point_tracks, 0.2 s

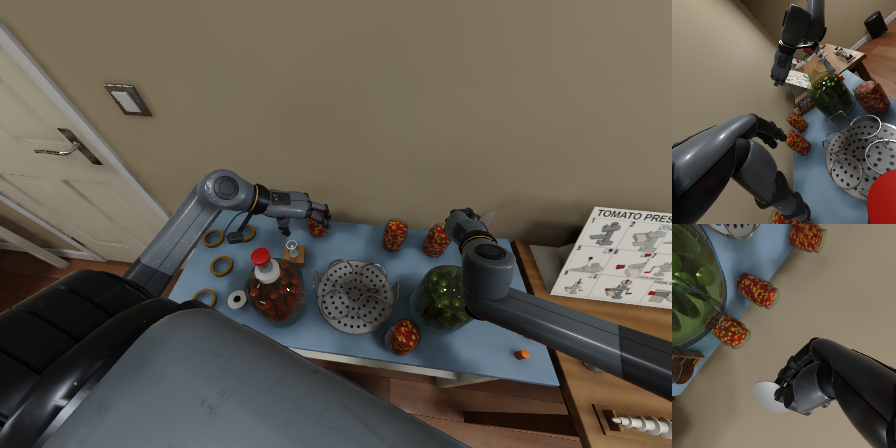R 344 1 592, 80 -22 56, -59 -44 67, 0, tips 17 41 123, 24 55 124, 6 53 124, -13 42 57. L -76 7 616, 22 44 87, -96 27 10, 90, tips 17 6 124, 28 -100 125, 6 -100 125, -13 -40 67. Base. Head 25 53. Camera 769, 0 -60 -80
0: (449.3, 235.4, 0.525)
1: (479.7, 225.1, 0.585)
2: (471.7, 221.5, 0.599)
3: (0.017, 0.041, 0.123)
4: (0.024, 0.055, 0.124)
5: (0.006, 0.053, 0.124)
6: (-0.013, 0.042, 0.057)
10: (286.8, 200.9, 0.512)
11: (285.0, 231.4, 0.621)
12: (325.8, 219.7, 0.610)
13: (0.017, 0.006, 0.124)
14: (0.028, -0.100, 0.125)
15: (0.006, -0.100, 0.125)
16: (-0.013, -0.040, 0.067)
base: (0.000, 0.000, 0.000)
head: (0.435, 0.926)

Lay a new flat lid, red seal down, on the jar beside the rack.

0: (442.9, 260.0, 0.507)
1: (474.4, 235.5, 0.561)
2: (465.5, 232.6, 0.575)
3: (0.022, 0.073, 0.105)
4: (0.023, 0.037, 0.115)
5: (0.006, 0.037, 0.115)
6: (-0.013, 0.041, 0.058)
10: (269.6, 197.4, 0.544)
11: (268.4, 233.7, 0.640)
12: (306.2, 215.6, 0.649)
14: (0.029, -0.100, 0.125)
15: (0.006, -0.101, 0.125)
16: (-0.013, -0.040, 0.066)
